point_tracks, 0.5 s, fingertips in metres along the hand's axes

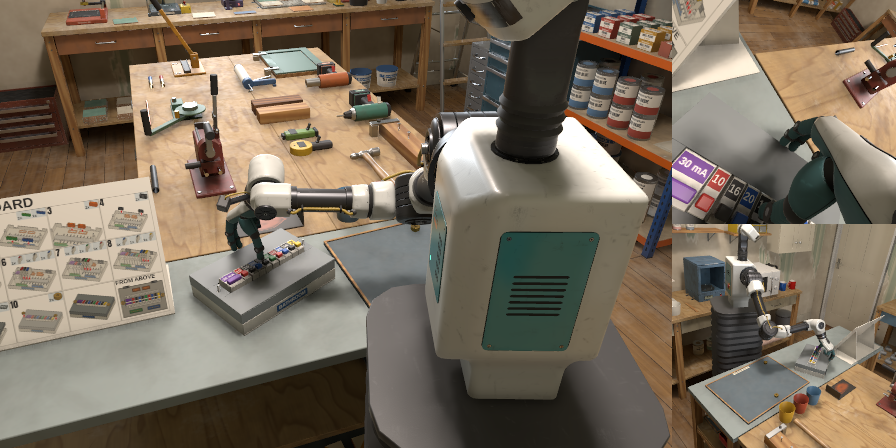R -203 58 1283, 12 89 43, -71 -23 67, 74, tips 15 2 125, 24 91 126, 7 92 125, -10 40 66, -21 39 60. Base. Camera 812, -1 -85 -53
0: (236.5, 200.8, 1.231)
1: (259.6, 253.6, 1.252)
2: (234.7, 243.1, 1.315)
3 thumb: (0.015, 0.002, 0.125)
4 index: (0.024, 0.091, 0.126)
5 middle: (0.007, 0.092, 0.125)
6 ring: (-0.010, 0.040, 0.066)
7 little: (-0.021, 0.039, 0.060)
base: (0.000, 0.000, 0.000)

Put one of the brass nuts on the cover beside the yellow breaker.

0: (233.1, 185.7, 1.217)
1: (251.6, 237.5, 1.249)
2: (235.3, 230.7, 1.290)
3 thumb: (0.015, 0.019, 0.125)
4 index: (0.024, 0.073, 0.126)
5 middle: (0.007, 0.074, 0.125)
